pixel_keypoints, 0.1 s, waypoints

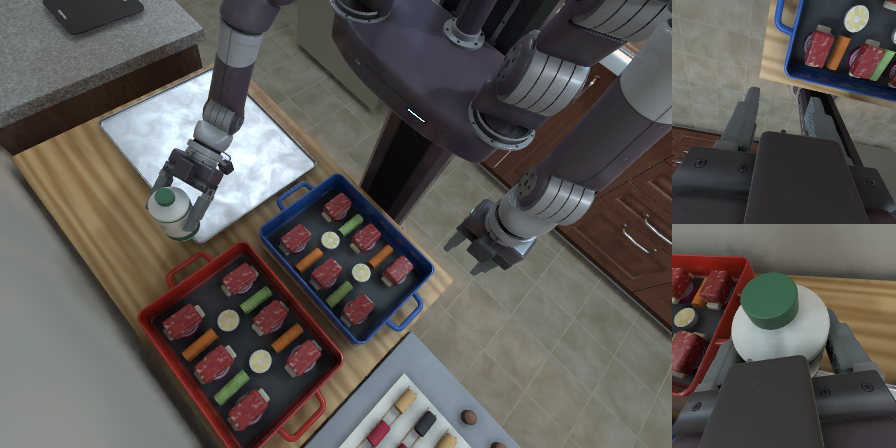R -327 -18 696, -48 87 5, -87 -48 7, 76. L 229 55 618, -14 41 90, -71 -67 20, 50. Base. Camera 774, 15 -41 -90

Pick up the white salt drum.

R390366552397457557357442542 L601455513559485509589522512 B501500499
